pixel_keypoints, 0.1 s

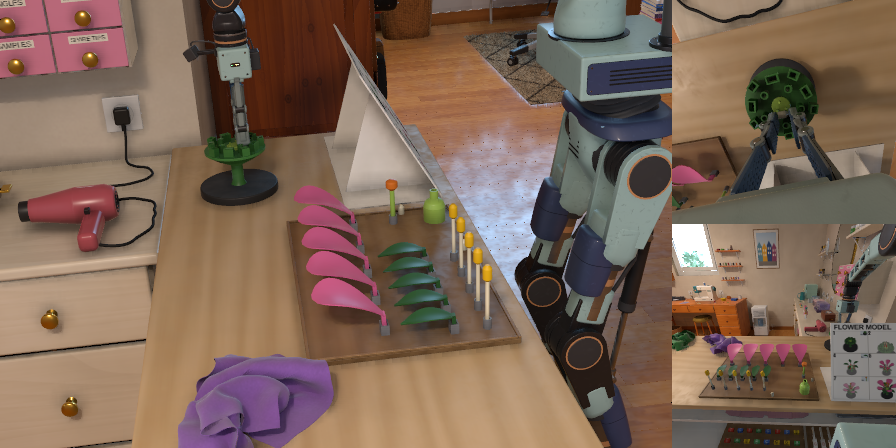R -189 -184 1885, 7 90 42, -18 -41 90, 21. Base. Camera 1527, -7 -90 -42

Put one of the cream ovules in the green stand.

R398278500406368502405360498 B500500500
